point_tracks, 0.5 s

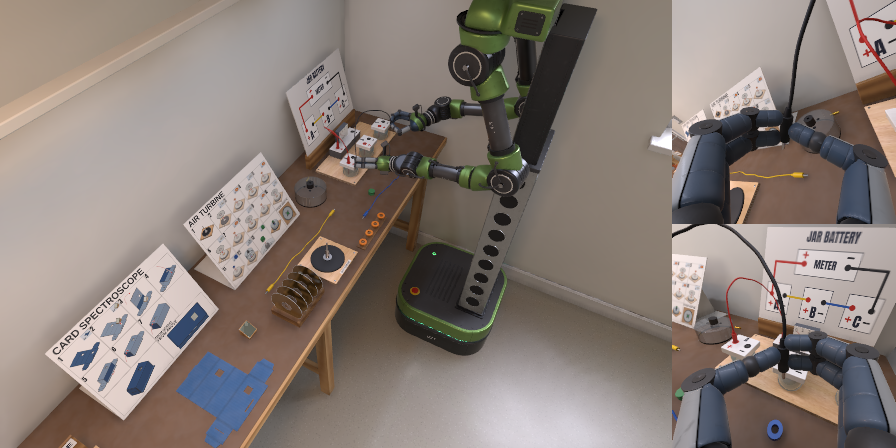R 225 -423 1901, -98 1 22, 11 -83 54, 4, tips 0 -12 126, 12 9 130, -12 10 130. L 69 -236 1726, -98 -6 17, 17 -14 97, 5, tips 0 13 127, 12 -9 130, -12 -10 130. Base. Camera 2138, -2 -68 -73
0: (417.5, 120.8, 1.875)
1: (388.4, 124.5, 1.895)
2: (388.7, 120.4, 1.908)
3: (0.000, -0.012, 0.126)
4: (0.012, 0.009, 0.130)
5: (-0.012, 0.010, 0.130)
10: (384.6, 162.6, 1.706)
11: (353.5, 161.3, 1.738)
12: (352.7, 161.4, 1.714)
13: (0.000, 0.013, 0.127)
14: (0.012, -0.009, 0.130)
15: (-0.012, -0.010, 0.130)
base: (0.000, 0.000, 0.000)

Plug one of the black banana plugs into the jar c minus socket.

0: (417.1, 118.5, 1.882)
1: (388.7, 115.1, 1.911)
2: (390.1, 112.2, 1.922)
3: (0.000, -0.005, 0.122)
4: (0.012, 0.003, 0.126)
5: (-0.012, 0.003, 0.127)
10: (389.4, 152.3, 1.735)
11: (358.7, 148.7, 1.759)
12: (358.0, 150.8, 1.743)
13: (0.000, 0.006, 0.123)
14: (0.012, -0.002, 0.126)
15: (-0.012, -0.003, 0.126)
